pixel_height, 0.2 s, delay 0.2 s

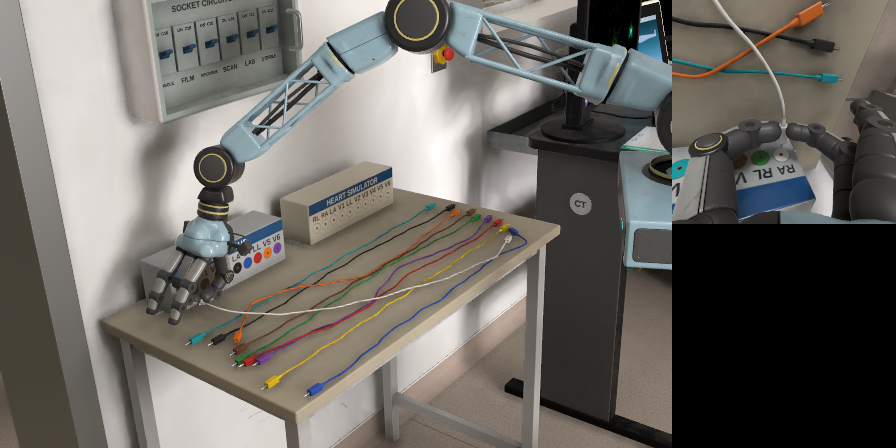R -317 764 1473, -23 96 -18, -55 -28 -79, 4, tips 0 -16 157, 30 95 176, 0 12 159, -30 95 176. Base. Camera 799, -2 38 92, 100 6 0

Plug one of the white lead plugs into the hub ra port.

R195300036500498500496t500513492i500500500m500479487r500500500 B500500500
